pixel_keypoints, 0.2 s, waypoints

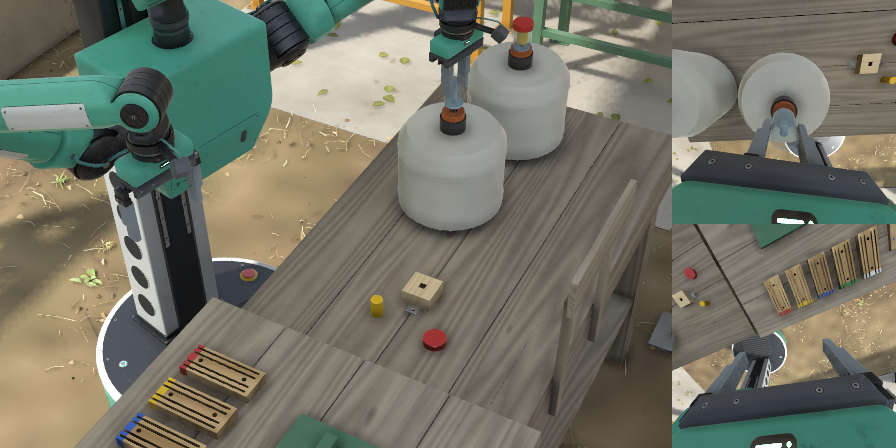R -260 -17 1577, 4 75 66, -69 50 -52, 110. L 237 -276 2051, 4 75 66, -69 50 -53, 36. Camera 1455, -4 -75 -66

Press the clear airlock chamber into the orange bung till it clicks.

R317389500362451500296514500 L619213500614295505620289496
